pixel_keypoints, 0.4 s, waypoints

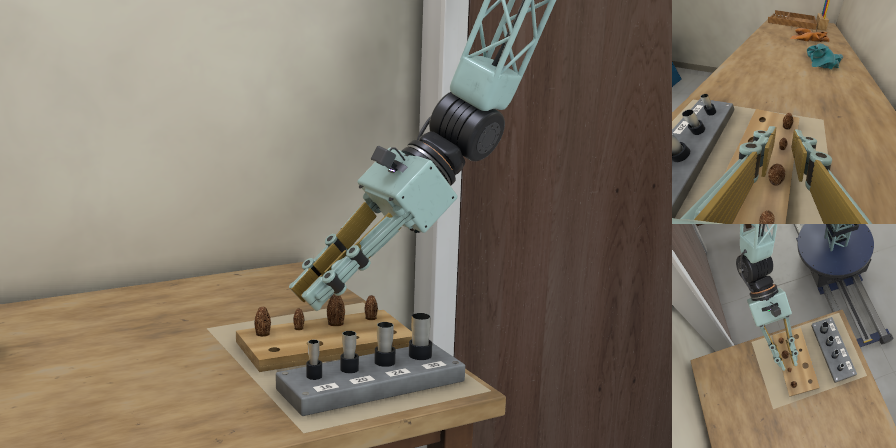R -32 92 1355, -68 71 -17, -46 -23 85, 30. Camera 1311, 1 -96 -27

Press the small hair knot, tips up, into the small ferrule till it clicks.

R522533500475629501460612501
